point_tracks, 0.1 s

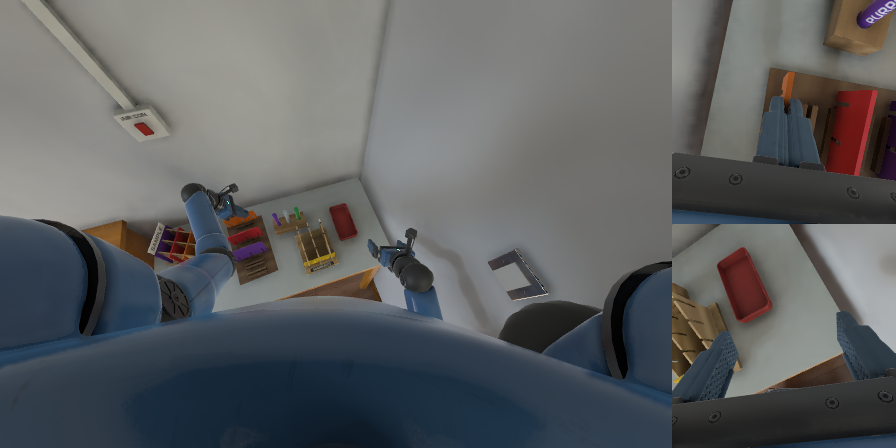R 168 71 768, -14 -28 95, 99 4 16, 94. L -388 -43 947, 38 25 89, 39 83 -40, 4. Base. Camera 924, 0 -44 -90
0: (398.3, 258.8, 0.654)
1: (367.9, 243.2, 0.758)
2: (399.5, 244.0, 0.777)
10: (219.3, 203.5, 0.841)
11: (243.9, 215.1, 0.942)
12: (242.6, 210.6, 0.952)
base: (0.000, 0.000, 0.000)

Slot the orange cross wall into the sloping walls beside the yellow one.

0: (398.5, 259.0, 0.653)
1: (368.0, 243.3, 0.758)
2: (399.6, 244.1, 0.776)
10: (217.4, 198.0, 0.793)
11: (243.4, 210.5, 0.896)
12: (242.3, 206.5, 0.904)
